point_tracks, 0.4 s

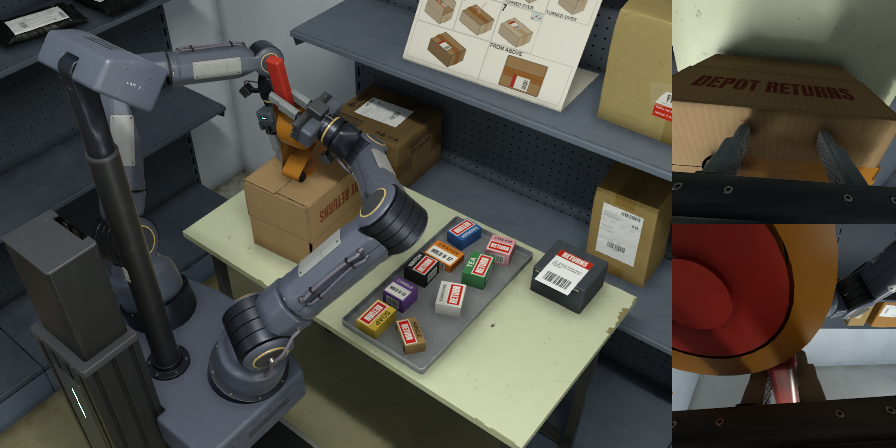R -117 -269 1547, -80 -58 17, -59 67 -46, 22. L -102 -179 1750, 23 81 53, 60 -55 58, 69. Base. Camera 1218, -5 -75 -66
0: (324.5, 125.4, 1.527)
1: (284.6, 86.9, 1.556)
2: (272.1, 98.9, 1.537)
10: (277.2, 100.1, 1.685)
11: (303.1, 137.2, 1.775)
12: (278.8, 156.0, 1.724)
base: (0.000, 0.000, 0.000)

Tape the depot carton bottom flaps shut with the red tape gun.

0: (305.1, 141.3, 1.491)
1: (261.1, 105.0, 1.515)
2: (254.8, 111.1, 1.506)
10: (277.6, 102.6, 1.690)
11: (303.2, 139.5, 1.780)
12: (279.0, 158.3, 1.728)
